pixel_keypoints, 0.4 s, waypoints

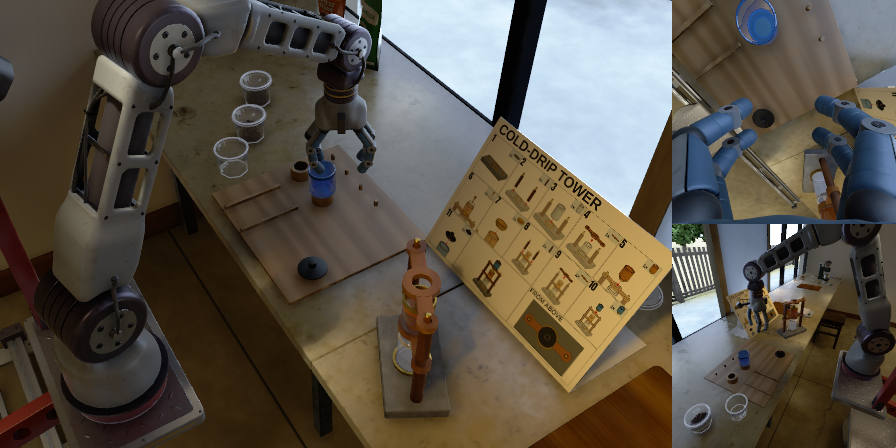R 9 -120 1359, 0 71 71, 100 -2 2, 61, tips 18 -38 146, 18 38 147, -18 38 146, -18 -38 146. Base. Camera 1089, 0 -70 -71

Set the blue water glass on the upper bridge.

R484332597465403591506402591t500499500i500500500m500500500r500500500 B500500500
